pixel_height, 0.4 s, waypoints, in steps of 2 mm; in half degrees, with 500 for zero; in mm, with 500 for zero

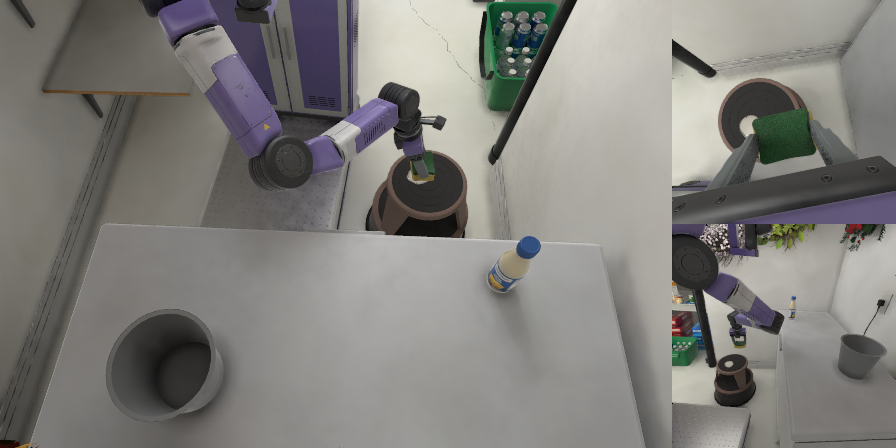R 201 1051 717, 33 94 0, 2 0 -100, 71. Camera 1666, -3 89 45, 100 4 0

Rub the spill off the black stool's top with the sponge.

R418159269500483499499
